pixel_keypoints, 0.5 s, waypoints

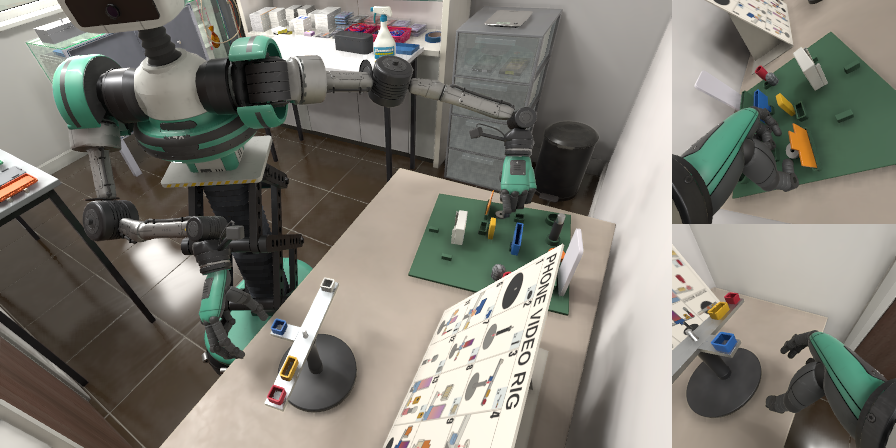R -168 213 747, 62 72 33, -43 65 -63, 72, tips 15 3 124, 24 90 126, 6 91 125, -10 40 66, -21 39 60. L 430 -39 985, 11 73 67, 23 -68 70, 25, tips 16 -19 106, 16 -74 107, 6 -43 74, -10 -40 66, -22 -39 59. Base. Camera 721, -12 -73 -68

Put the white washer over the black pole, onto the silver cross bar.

R369601500427631502399694497t500500500i500500500m500500500r500500500l501500499 L672434519664482515664496522t501494499i501507499m500500499r500500499l500500500 B500500500
